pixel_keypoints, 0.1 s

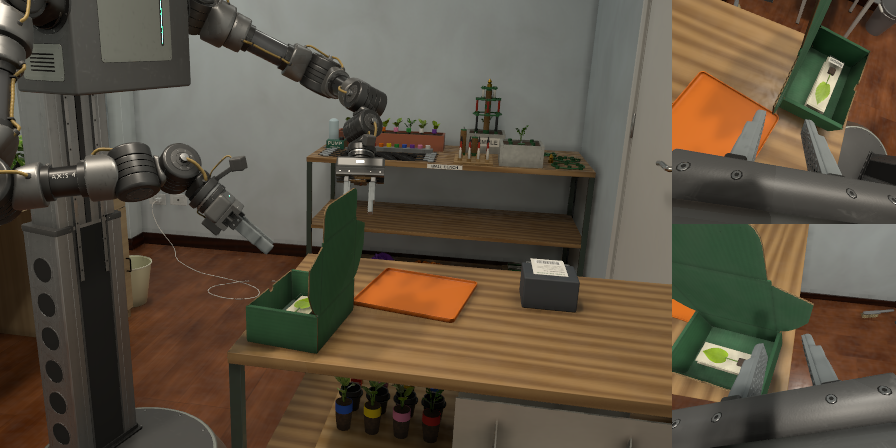R -130 37 1195, 75 65 15, 9 12 -99, 42. L 51 -35 1481, -6 93 -36, -100 -4 7, 42. Base. Camera 1350, 2 -96 -28

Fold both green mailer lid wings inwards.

R384468476431528490437537491 L524405500509475500533476500 B500500500
